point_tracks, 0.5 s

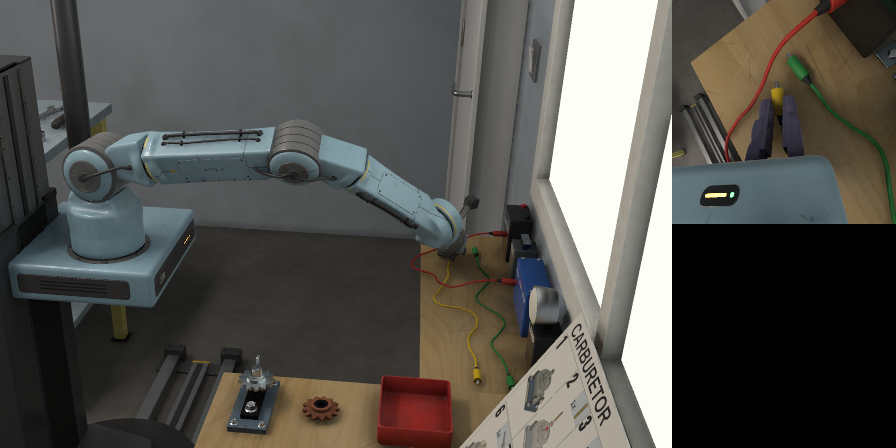R 275 57 1746, 38 30 88, 87 22 -45, 11. Base. Camera 799, 2 -91 -42
0: (445.3, 233.0, 1.641)
1: (452.4, 247.1, 1.753)
2: (465.6, 250.4, 1.739)
base: (0.000, 0.000, 0.000)

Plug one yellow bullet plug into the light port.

0: (437.2, 224.9, 1.585)
1: (462.3, 243.5, 1.678)
2: (469.3, 246.8, 1.664)
